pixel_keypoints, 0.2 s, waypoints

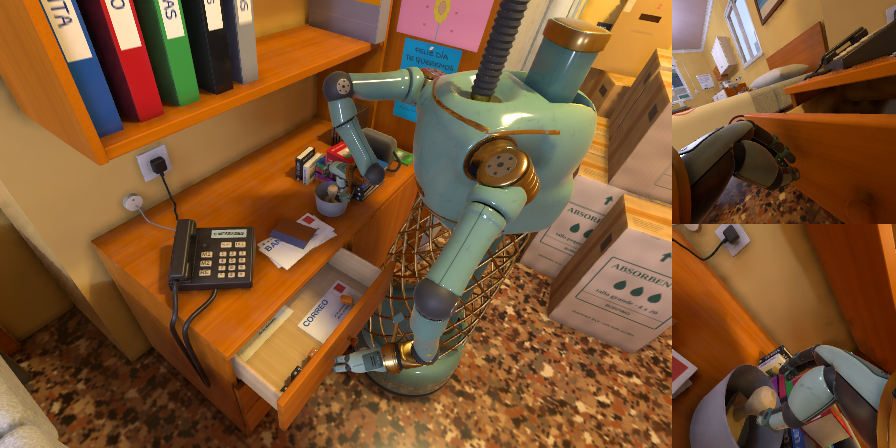R -9 -118 1025, -19 41 89, -58 -78 23, 52, tips 13 7 105, 18 72 106, 4 72 106. L 13 318 814, -53 34 78, 81 -7 58, 5, tips 13 -30 105, 18 -48 106, 4 -49 106. Camera 874, 7 -73 -68

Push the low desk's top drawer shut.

R504393470503445472487414475t500495500i500503500m500504500 L529692510502693506496697511t500500500i500500500m500500500
